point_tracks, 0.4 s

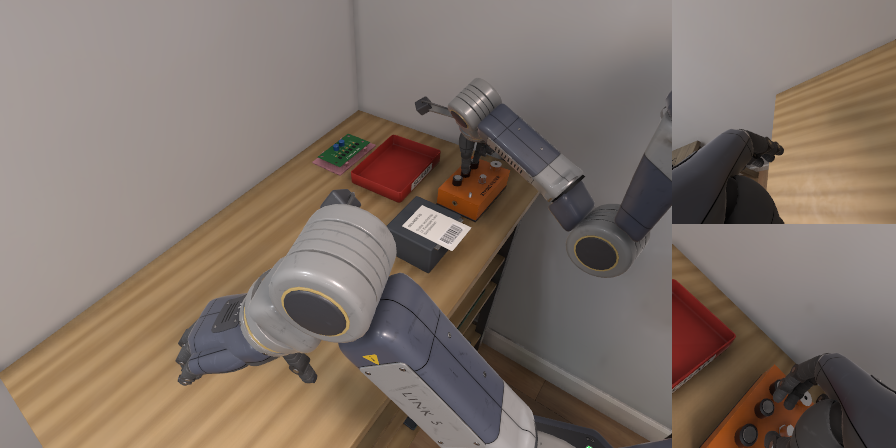R 297 -136 934, 8 70 71, 50 -64 58, 29, tips 15 25 124, 24 69 125, 7 69 125, -10 40 66, -22 39 59. L -86 149 456, 9 70 71, 96 14 -26, 96, tips 15 12 123, 21 -106 124, 4 -106 125, -13 -107 122, -28 -104 102. Base. Camera 697, -9 -70 -71
0: (476.8, 114.2, 0.849)
1: (464.7, 168.2, 0.920)
2: (471.7, 155.8, 0.948)
3: (0.015, 0.025, 0.124)
4: (0.024, 0.069, 0.125)
5: (0.007, 0.069, 0.125)
6: (-0.010, 0.040, 0.066)
7: (-0.022, 0.039, 0.059)
10: (225.3, 296.6, 0.370)
11: (305.5, 372.6, 0.441)
12: (208.6, 348.4, 0.471)
13: (0.015, 0.012, 0.123)
14: (0.021, -0.106, 0.124)
15: (0.004, -0.106, 0.125)
16: (-0.013, -0.107, 0.122)
17: (-0.028, -0.104, 0.102)
base: (0.000, 0.000, 0.000)

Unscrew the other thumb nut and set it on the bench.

0: (503.8, 104.6, 0.864)
1: (487.2, 157.6, 0.938)
2: (499.3, 147.5, 0.959)
7: (-0.021, 0.039, 0.059)
10: (225.5, 296.6, 0.370)
11: (305.6, 372.5, 0.441)
12: (208.7, 348.3, 0.471)
